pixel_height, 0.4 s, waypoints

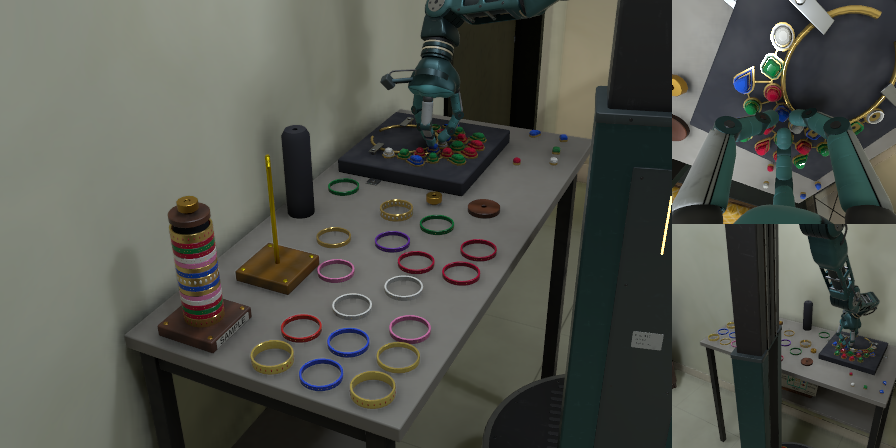R 162 675 1531, 0 100 1, 39 -1 92, 16, tips 0 -16 152, 14 8 153, -14 8 152. Base. Camera 739, -2 49 87, 100 5 0

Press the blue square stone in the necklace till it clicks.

R433136062500500500485t500507500i492496500m507496500 B500500500
